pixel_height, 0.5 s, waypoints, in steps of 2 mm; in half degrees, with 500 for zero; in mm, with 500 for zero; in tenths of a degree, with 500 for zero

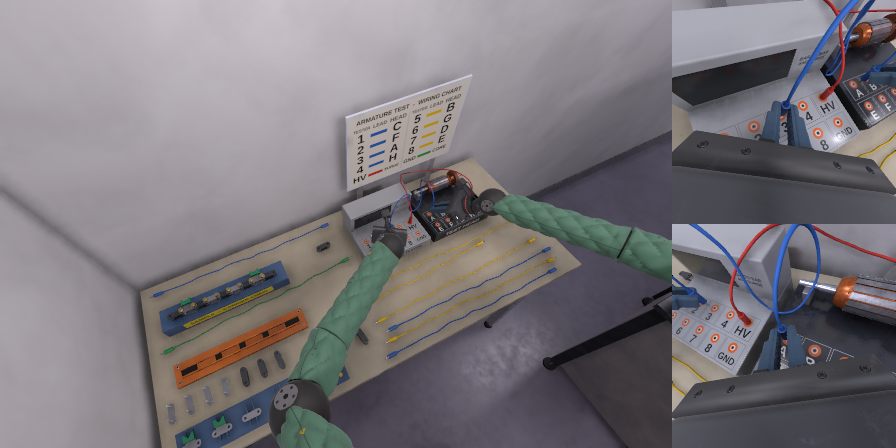R 323 972 734, -68 63 38, 49 0 87, 10. L 151 972 653, 13 63 77, 99 0 -16, 11. Base. Camera 1867, -3 82 57, 100 4 0

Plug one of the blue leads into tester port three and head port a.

R433208443500500500490 L388227443500500500489 B500500500
